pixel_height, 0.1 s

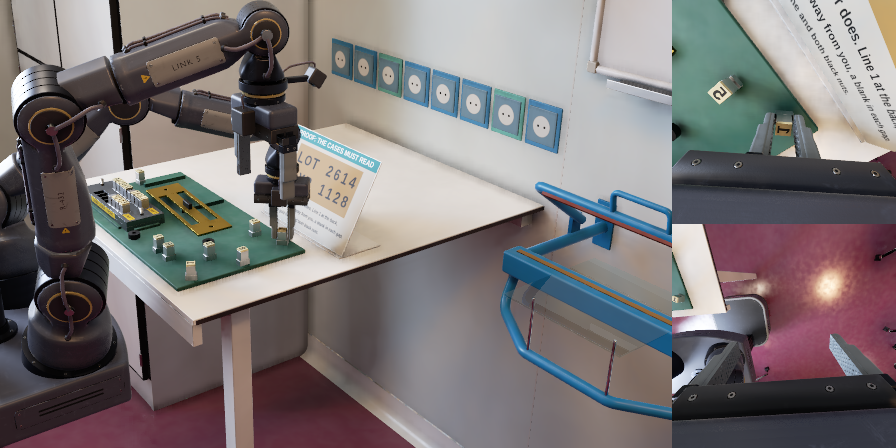R -100 481 1239, 0 100 0, 60 0 -80, 110. L -102 782 1700, 0 100 0, 99 0 -10, 23. Base. Camera 818, 1 41 91, 100 -1 0

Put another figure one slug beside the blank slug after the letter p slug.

R264177337500500500500 L282231037500500500487
